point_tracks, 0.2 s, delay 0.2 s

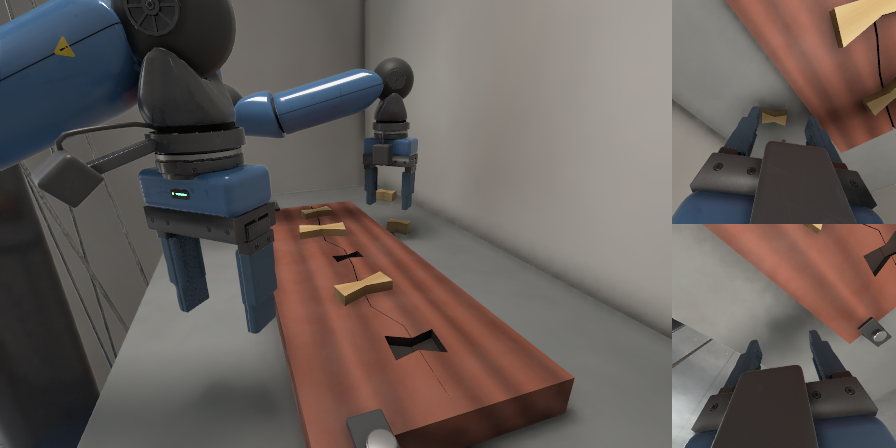R -100 71 305, 3 94 34, 90 12 -41, 69. L 107 -49 683, 2 94 34, -85 -16 50, 66. Base. Camera 228, -3 -94 -34
0: (202.2, 169.7, 0.264)
1: (188.7, 291.5, 0.323)
2: (264.5, 312.7, 0.286)
10: (389.5, 138.3, 0.642)
11: (368.5, 196.5, 0.704)
12: (407.9, 201.8, 0.661)
base: (0.000, 0.000, 0.000)

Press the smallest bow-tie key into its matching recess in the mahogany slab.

0: (90.9, 186.8, 0.207)
1: (98.3, 331.3, 0.265)
2: (178.9, 364.3, 0.229)
10: (400.0, 147.7, 0.665)
11: (378.9, 203.6, 0.726)
12: (418.5, 208.1, 0.687)
